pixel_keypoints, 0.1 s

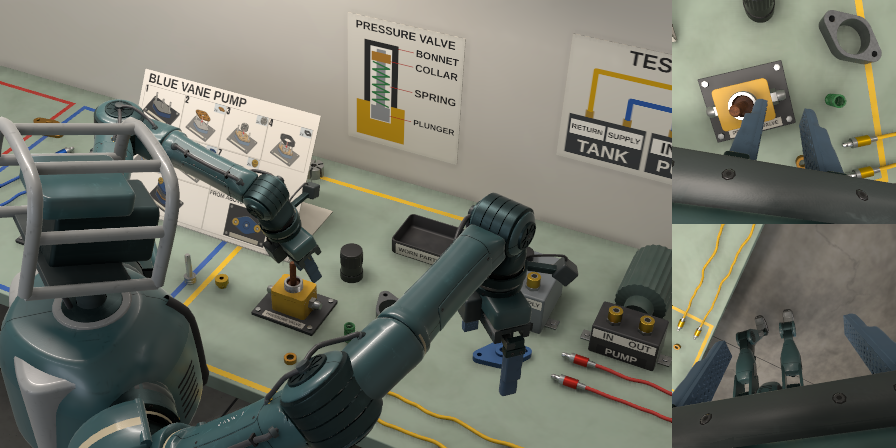R 196 165 1351, 1 79 61, 29 58 -76, 110. L -51 82 1910, 31 61 73, 59 48 -65, 33. Base. Camera 1363, -1 -79 -61

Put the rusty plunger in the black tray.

R658585500 L421494510459563506448539508 B500500500
